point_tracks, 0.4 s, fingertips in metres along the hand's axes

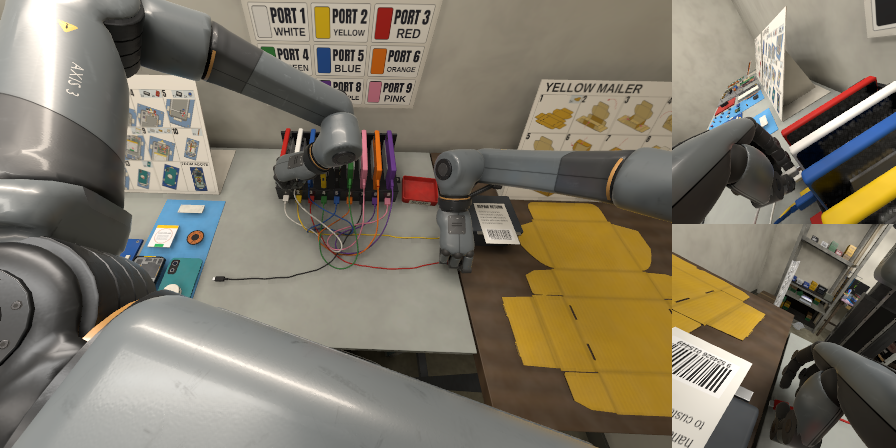R 287 82 605, 18 58 79, -13 81 -57, 8, tips 17 29 108, 25 63 109, 6 43 75, -13 40 66. L -106 -104 643, -7 38 92, 99 10 4, 0, tips 16 -38 123, 24 -56 125, 6 -51 124, -14 -43 56. Base. Head 18 58. Camera 577, 0 -54 -84
0: (464.7, 229.1, 0.510)
1: (452.6, 252.0, 0.613)
2: (454.2, 262.2, 0.597)
3 thumb: (0.017, 0.029, 0.108)
4 index: (0.025, 0.063, 0.109)
5 middle: (0.006, 0.043, 0.075)
6 ring: (-0.013, 0.040, 0.066)
10: (289.3, 152.8, 0.533)
11: (297.7, 183.1, 0.644)
12: (289.9, 182.3, 0.643)
13 thumb: (0.016, -0.038, 0.123)
14 index: (0.024, -0.056, 0.125)
15 middle: (0.006, -0.051, 0.124)
16 ring: (-0.014, -0.043, 0.056)
base: (0.000, 0.000, 0.000)
head: (0.318, 1.005)

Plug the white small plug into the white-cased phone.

0: (464.6, 228.8, 0.511)
1: (452.5, 251.8, 0.614)
2: (454.0, 262.0, 0.598)
10: (289.9, 149.4, 0.539)
11: (298.2, 179.9, 0.650)
12: (290.5, 179.1, 0.649)
13 thumb: (0.021, -0.069, 0.108)
14 index: (0.023, -0.038, 0.117)
15 middle: (0.006, -0.038, 0.116)
head: (0.319, 1.005)
